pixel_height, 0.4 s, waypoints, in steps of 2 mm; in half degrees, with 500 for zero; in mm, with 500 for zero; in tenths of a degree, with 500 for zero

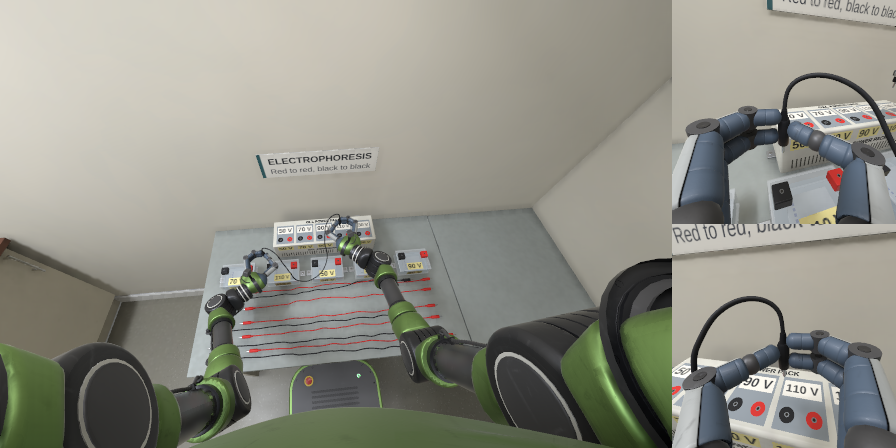R 13 804 548, -30 0 96, 95 -6 30, 7, tips 0 -13 128, 12 11 130, -12 11 130. L -266 841 425, 17 1 99, 98 6 -17, 6, tips 0 12 127, 12 -11 130, -12 -12 131. Base. Camera 1838, 0 84 55, 100 0 0

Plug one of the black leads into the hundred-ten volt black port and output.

R338222505500500500493t500502499i500497499m500498499 L265254486500500500494t500498499i500503498m500502499 B500500500
